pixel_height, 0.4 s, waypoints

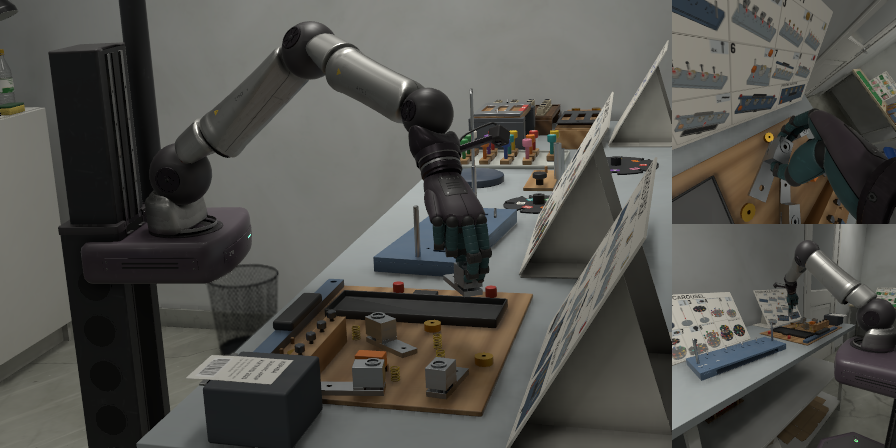R 160 440 1396, 0 100 0, 22 0 -97, 34, tips 15 23 124, 23 72 125, 7 72 125, -9 41 58, -21 41 53. Base. Camera 568, -2 25 97, 100 6 0

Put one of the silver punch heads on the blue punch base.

R459226168500422500486t503529490i499486497m500486495r500500500l500500498 B500501500
